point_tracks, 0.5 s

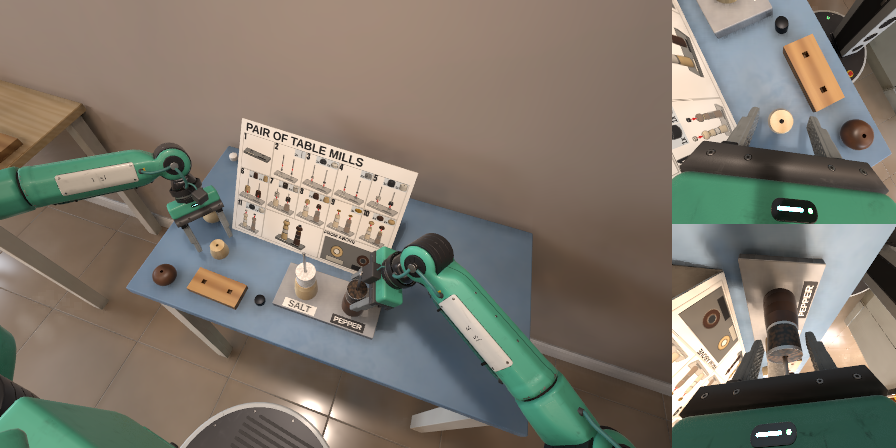R 46 147 744, -53 43 73, -7 84 -54, 59. L -302 37 841, 24 82 51, -83 45 -33, 68. Base. Camera 806, 4 -54 -84
0: (392.5, 272.9, 0.656)
1: (357.0, 274.0, 0.765)
2: (355.5, 308.2, 0.722)
10: (189.9, 195.8, 0.780)
11: (195.2, 246.4, 0.827)
12: (229.0, 229.9, 0.855)
base: (0.000, 0.000, 0.000)

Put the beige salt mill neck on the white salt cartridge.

0: (434.7, 280.7, 0.626)
1: (391.4, 280.2, 0.736)
2: (392.5, 318.1, 0.691)
10: (189.9, 195.8, 0.780)
11: (195.2, 246.3, 0.827)
12: (229.0, 229.9, 0.855)
